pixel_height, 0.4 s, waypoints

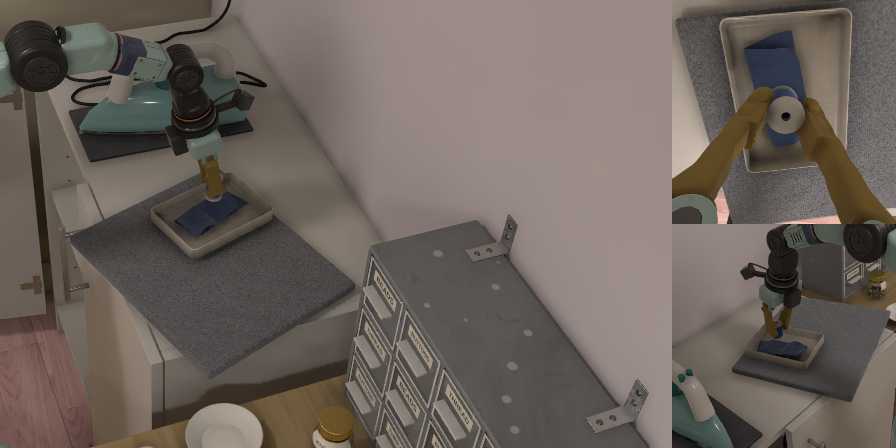R -68 1142 1300, 21 97 9, 38 0 -92, 19. Camera 1233, 7 68 73, 99 -11 0

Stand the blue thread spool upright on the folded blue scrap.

R216188067501499499495
